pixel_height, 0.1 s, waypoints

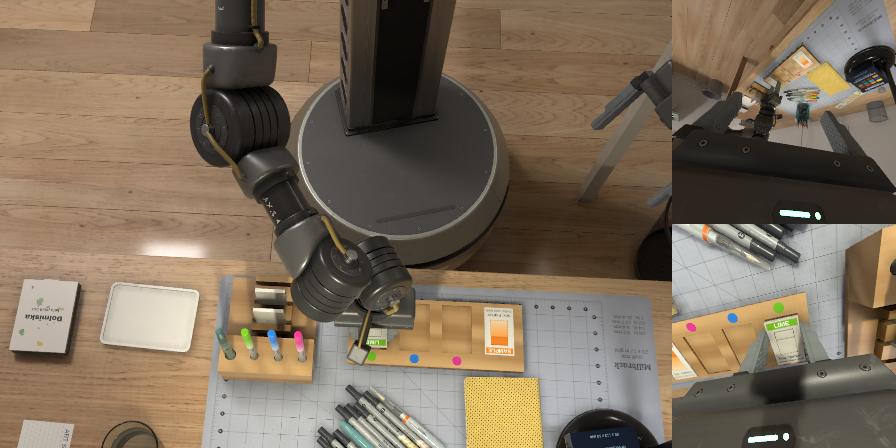R 48 1191 332, 1 100 -9, -100 1 5, 43. L 359 901 471, -51 82 -26, 45 0 -89, 110. Camera 1221, -1 92 39, 100 1 0

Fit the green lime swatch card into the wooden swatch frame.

R372332026504500501495 L629158320499501500500
